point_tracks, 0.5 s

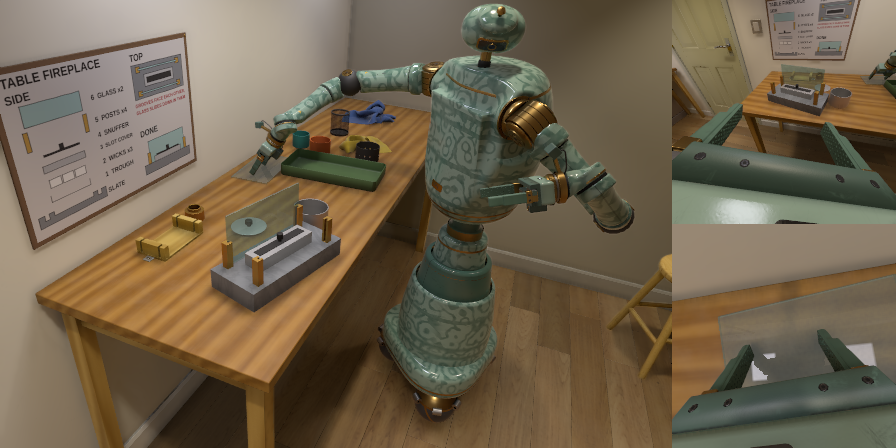R -289 -216 1825, -53 65 55, 30 -46 84, 90. L 337 -60 1066, -98 13 17, 14 -21 97, 110. Base. Camera 761, 6 -86 -50
0: (272.7, 141.8, 1.760)
1: (251.4, 170.8, 1.779)
2: (264.0, 160.2, 1.871)
10: (546.4, 188.0, 1.045)
11: (484.3, 191.3, 1.129)
12: (493.9, 200.9, 1.003)
base: (0.000, 0.000, 0.000)

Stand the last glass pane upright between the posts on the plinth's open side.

0: (265.6, 149.1, 1.709)
1: (244.2, 179.3, 1.727)
2: (256.5, 167.7, 1.819)
10: (545.9, 187.9, 1.045)
11: (483.8, 191.2, 1.129)
12: (493.4, 200.7, 1.003)
